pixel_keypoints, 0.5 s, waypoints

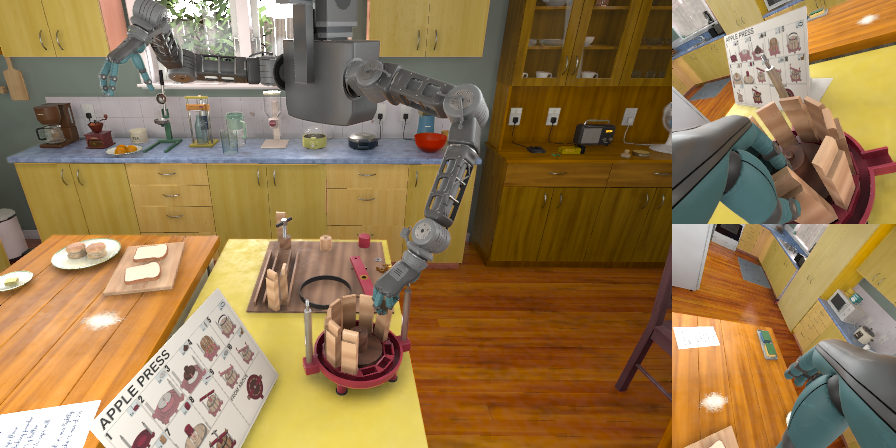R -583 -383 1175, 0 90 44, -67 33 -67, 96, tips 15 -12 123, 21 106 124, 4 106 125, -13 107 122. L 128 215 1078, -7 84 54, 81 -27 53, 13, tips 15 -31 124, 23 -59 126, 6 -59 126, -10 -43 56. Base. Camera 1692, 0 -90 -44

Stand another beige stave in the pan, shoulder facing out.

R286230500 L553569505550621499545626505t501486496i499507498m499508497r500500500 B500500500
